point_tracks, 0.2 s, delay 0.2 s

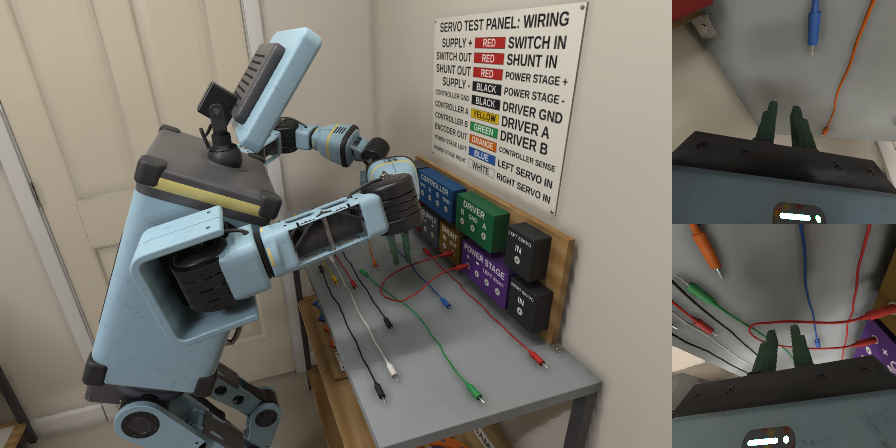R 167 88 1062, 18 98 4, 98 -18 9, 20. L 147 -80 1426, 13 65 75, -99 7 12, 20. Base. Camera 594, -7 -91 -41
0: (392.9, 211.0, 1.057)
1: (393.4, 259.1, 1.060)
2: (408.5, 256.2, 1.064)
10: (376.2, 173.2, 1.336)
11: (372.4, 199.8, 1.428)
12: (384.1, 199.0, 1.424)
base: (0.000, 0.000, 0.000)

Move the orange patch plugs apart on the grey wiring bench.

0: (391.5, 209.7, 1.073)
1: (387.1, 257.1, 1.071)
2: (402.7, 256.1, 1.069)
10: (373.8, 171.3, 1.371)
11: (367.9, 197.3, 1.462)
12: (379.2, 196.1, 1.462)
